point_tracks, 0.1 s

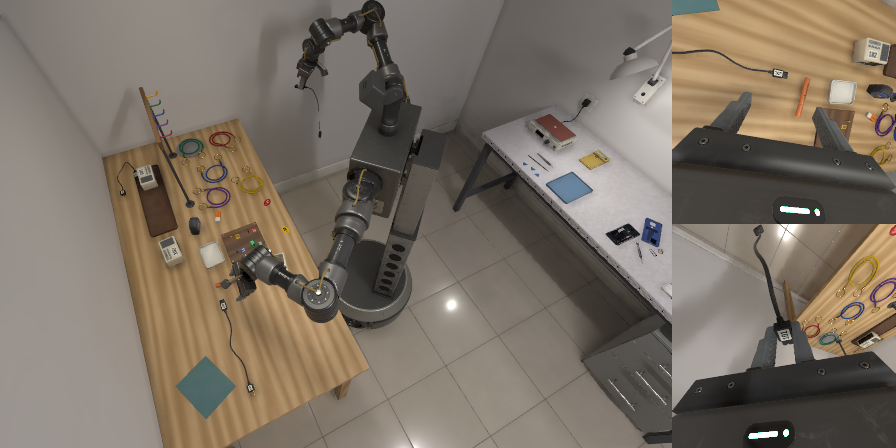R -156 -644 1683, -31 45 84, -33 78 -54, 22. L -364 227 1325, -50 44 74, -35 -89 30, 86. Base. Camera 1450, 3 -55 -83
0: (307.6, 62.8, 1.582)
1: (303.0, 81.4, 1.694)
2: (299.5, 86.6, 1.672)
10: (245.6, 274.0, 1.236)
11: (231.4, 271.7, 1.341)
12: (239.1, 299.0, 1.310)
base: (0.000, 0.000, 0.000)

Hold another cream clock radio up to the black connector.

0: (307.7, 62.8, 1.582)
1: (302.2, 82.7, 1.688)
2: (300.5, 85.2, 1.677)
10: (245.6, 274.1, 1.236)
11: (231.4, 271.8, 1.341)
12: (239.1, 299.1, 1.309)
